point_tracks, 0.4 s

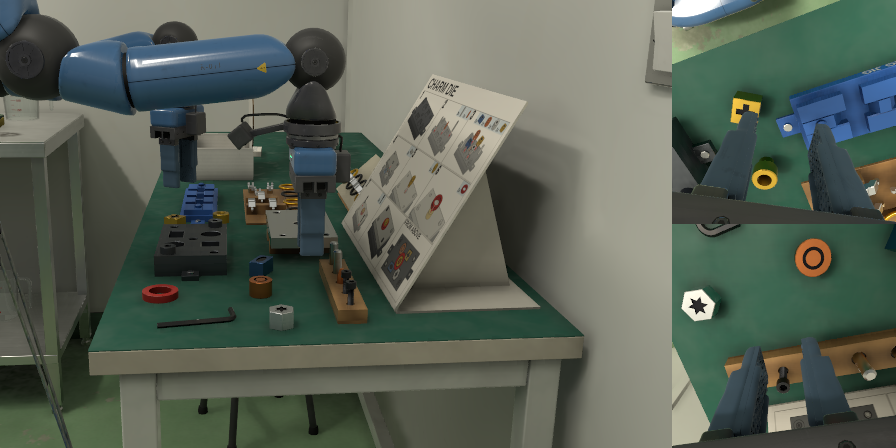R -32 22 986, -3 97 26, -12 -26 96, 28. L -268 -80 1351, -2 97 26, 38 -23 90, 41. Base. Camera 361, 2 -97 -26
0: (311.2, 145.7, 0.955)
1: (311.2, 245.9, 0.963)
2: (307.6, 235.2, 1.009)
10: (176.6, 106.6, 1.320)
11: (188.7, 173.6, 1.378)
12: (169.1, 179.9, 1.324)
base: (0.000, 0.000, 0.000)

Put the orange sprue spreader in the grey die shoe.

0: (341.0, 147.2, 0.988)
1: (341.2, 243.6, 0.999)
2: (336.8, 234.0, 1.041)
10: (171.8, 107.8, 1.331)
11: (184.1, 174.0, 1.390)
12: (164.0, 180.4, 1.336)
